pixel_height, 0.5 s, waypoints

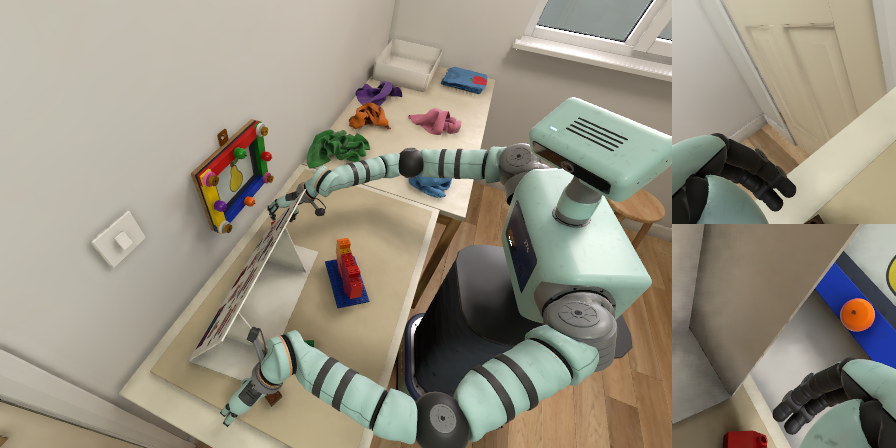R -124 804 699, -21 98 -1, -98 -21 -2, 41, tips 13 12 104, 17 66 105, 4 67 105. L -166 806 171, -29 94 19, 53 0 85, 41, tips 13 -12 104, 18 -66 105, 3 -66 105. Base. Camera 868, 5 76 65, 100 -6 0

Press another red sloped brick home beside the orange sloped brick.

R287223034500499499501t500500500i500500500 L237398062500500500501t500500500i500500500m500500500 B500500500
